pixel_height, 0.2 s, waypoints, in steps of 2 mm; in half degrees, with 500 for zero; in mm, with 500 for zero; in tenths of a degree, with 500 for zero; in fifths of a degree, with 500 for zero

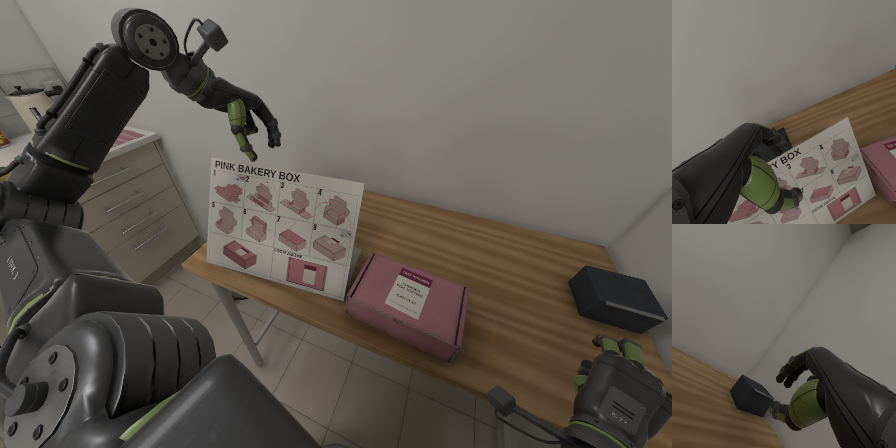R 426 431 164, 62 54 57, 39 -84 37, 26, tips 15 26 124, 23 67 125, 6 68 125, -10 41 66, -22 39 60. L -148 216 484, 29 95 -14, -40 -1 -92, 55, tips 15 -12 124, 23 -82 125, 6 -82 125, -10 -40 67, -22 -39 59. Base. Head 38 41. Camera 1431, 0 66 75, 100 0 0

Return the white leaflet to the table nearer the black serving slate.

done
